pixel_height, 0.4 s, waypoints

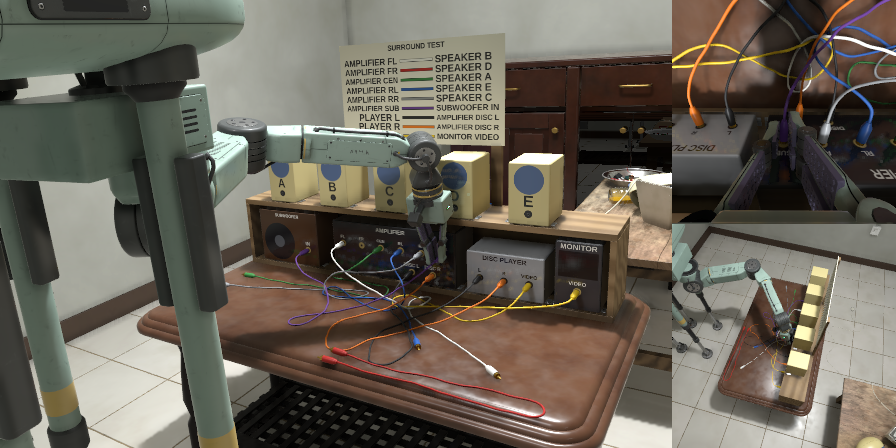R 189 454 1270, 12 97 19, -83 0 56, 10. Base. Camera 562, -2 28 96, 100 8 0

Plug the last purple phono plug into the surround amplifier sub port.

R438251109502500499490 B500500500
